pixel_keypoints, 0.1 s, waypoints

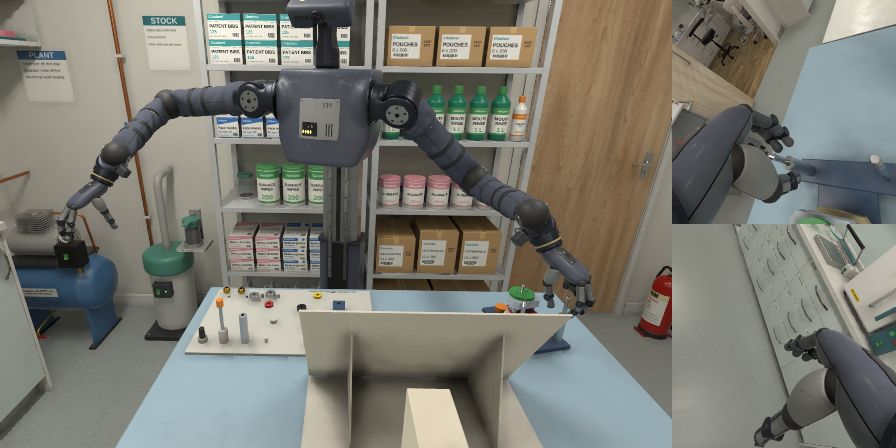R -680 19 1108, -1 93 36, -70 25 -67, 96, tips 15 -12 123, 21 106 124, 4 106 125, -13 107 122, -28 104 102. L 514 189 909, 1 93 36, -68 -26 68, 30, tips 14 -25 124, 24 -69 125, 5 -71 125, -10 -41 58, -22 -40 52. Base. Camera 615, 1 -93 -37

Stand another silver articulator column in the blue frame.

R247447500278501500232517500t500500500 L728531475703596482733612471t501507500i500493500m501495500r500501505l501502504 B500500501
